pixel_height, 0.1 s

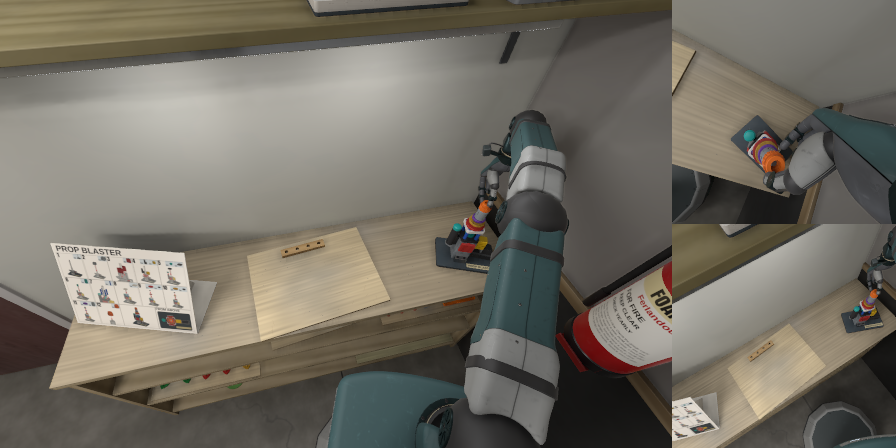R 453 643 604, -6 80 -60, 8 60 79, 25, tips 15 19 124, 15 75 125, 6 43 74. Base. Head 11 51. Camera 927, 0 78 63, 100 0 0

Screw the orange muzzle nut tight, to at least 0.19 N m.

R484200283500449500501t500500500i500501500m500500500 B500500500
